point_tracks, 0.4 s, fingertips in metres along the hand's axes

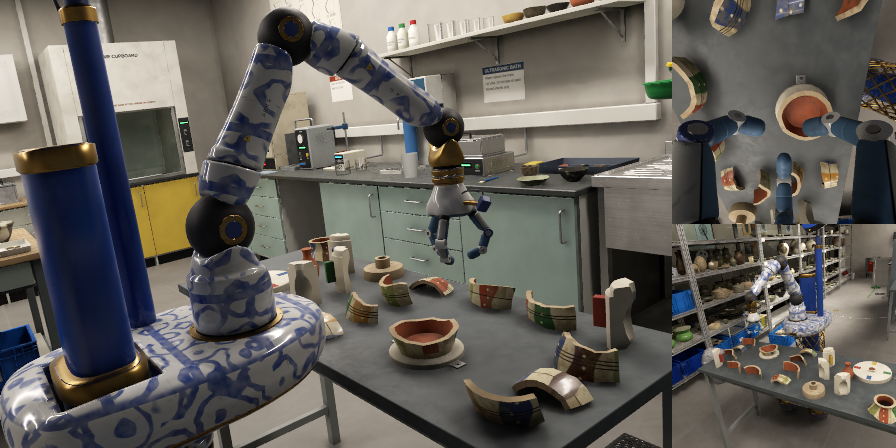R 229 69 1078, 12 98 17, -99 12 4, 45, tips 0 -31 133, 26 15 132, -26 15 132. Base. Camera 499, -13 -97 -20
0: (448.9, 197.2, 1.058)
1: (471.4, 257.1, 1.076)
2: (437.5, 261.0, 1.079)
3 thumb: (0.000, -0.031, 0.133)
4 index: (0.026, 0.015, 0.132)
5 middle: (-0.026, 0.015, 0.132)
base: (0.000, 0.000, 0.000)

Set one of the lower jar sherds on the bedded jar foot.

0: (458.7, 203.8, 1.159)
1: (478.5, 257.0, 1.187)
2: (450.2, 262.9, 1.174)
